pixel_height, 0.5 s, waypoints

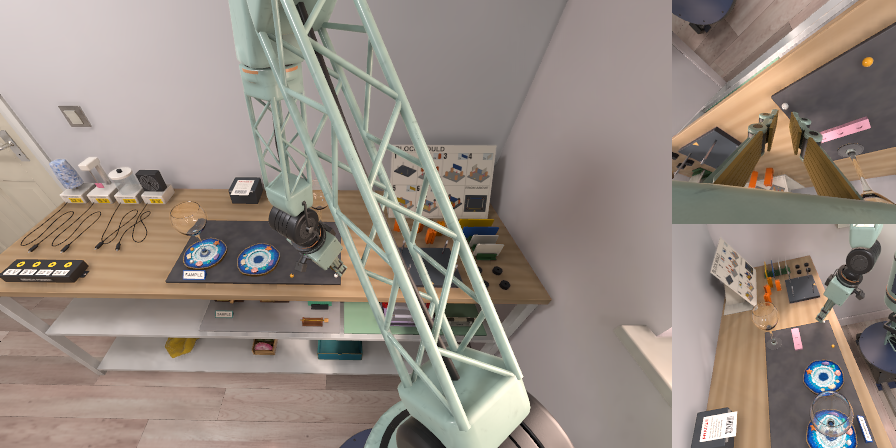R 3 724 589, 29 90 33, -74 -1 68, 25. Base. Camera 783, 0 67 74, 100 0 0

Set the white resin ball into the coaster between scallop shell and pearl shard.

R336269042499500498500 B500500500
